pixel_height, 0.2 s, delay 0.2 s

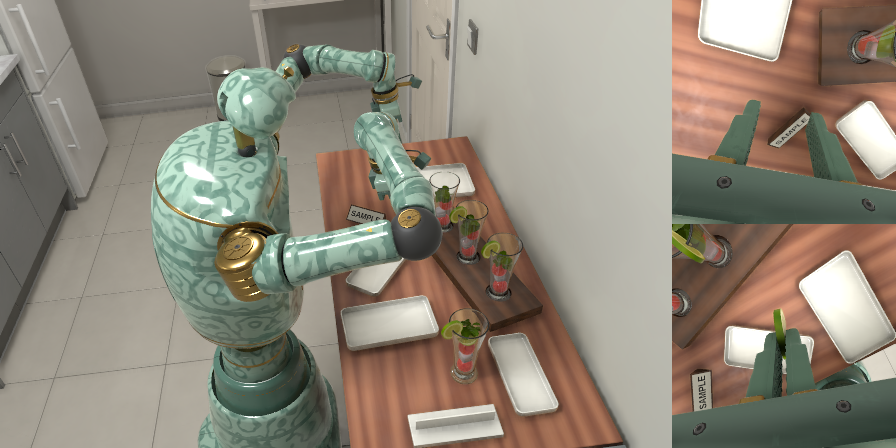R 86 825 1036, 25 97 -6, -22 0 -98, 6. L 97 840 1376, 18 98 2, 9 0 -100, 43. Base. Camera 1083, -5 64 77, 100 8 0

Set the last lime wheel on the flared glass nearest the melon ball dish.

R409181266501465496501 L395136242 B500500500
